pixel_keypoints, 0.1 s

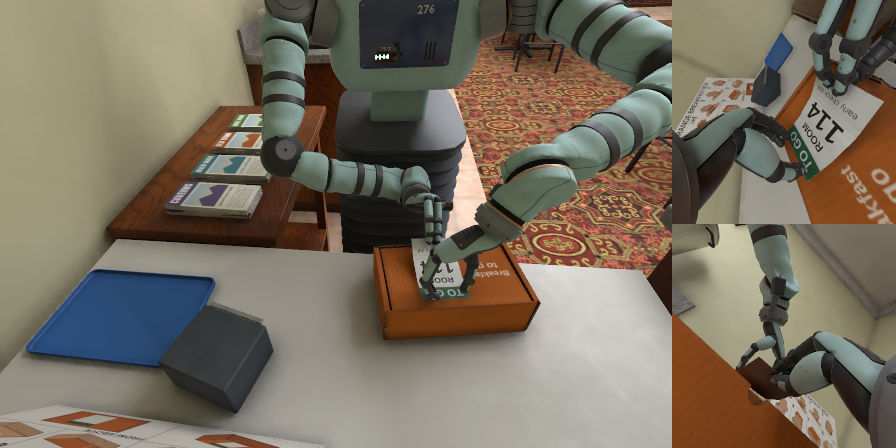R 170 27 614, -2 89 -46, -6 -46 -89, 0, tips 12 33 103, 18 41 105, 3 43 104. L 175 100 547, 6 87 49, 99 -12 8, 35, tips 13 -15 105, 18 -63 106, 4 -63 105. Base. Camera 1324, -6 -75 -66

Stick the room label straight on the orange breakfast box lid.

R589436500595525500597518500t505513495i499491496m501496498 L616504519627599517591606516t500500500i500500500m500500500 B500500500
